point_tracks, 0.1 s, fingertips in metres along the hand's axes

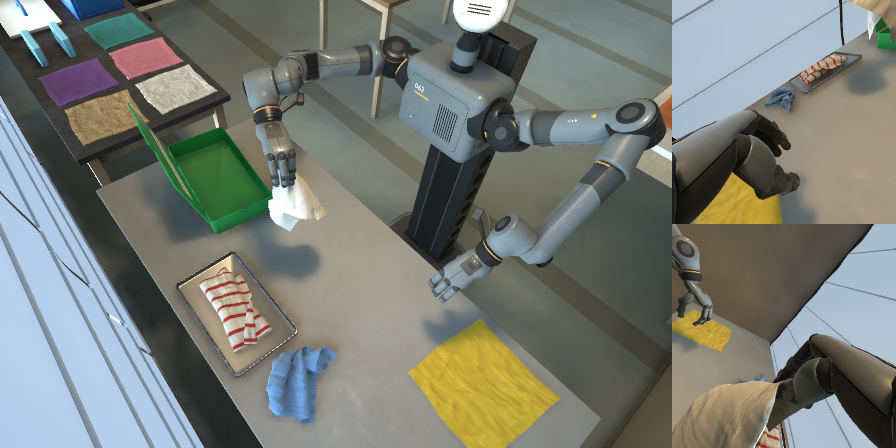R -112 -104 994, 7 83 55, 29 51 -81, 0, tips 14 39 124, 24 48 124, 6 51 125, -13 48 121. L 273 147 1071, -13 48 87, 82 -45 37, 35, tips 17 -21 124, 26 -73 125, 6 -73 125, -15 -73 121. Base. Camera 1106, 3 -60 -80
0: (280.0, 130.2, 0.928)
1: (286.6, 177.0, 1.002)
2: (288.3, 180.7, 0.986)
3 thumb: (0.014, 0.039, 0.124)
4 index: (0.024, 0.048, 0.124)
5 middle: (0.006, 0.051, 0.125)
6 ring: (-0.013, 0.048, 0.121)
10: (461.5, 262.3, 0.966)
11: (450.9, 275.6, 1.081)
12: (435.1, 286.5, 1.061)
13 thumb: (0.017, -0.021, 0.124)
14 index: (0.026, -0.073, 0.125)
15 middle: (0.006, -0.073, 0.125)
16 ring: (-0.015, -0.073, 0.121)
base: (0.000, 0.000, 0.000)

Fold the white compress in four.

0: (278.4, 130.0, 0.925)
1: (285.9, 176.8, 1.000)
2: (288.0, 180.3, 0.984)
3 thumb: (0.022, 0.078, 0.103)
4 index: (0.022, 0.027, 0.114)
5 middle: (0.006, 0.036, 0.118)
6 ring: (-0.013, 0.049, 0.121)
10: (461.6, 262.3, 0.966)
11: (450.9, 275.6, 1.081)
12: (435.1, 286.4, 1.061)
13 thumb: (0.017, -0.020, 0.124)
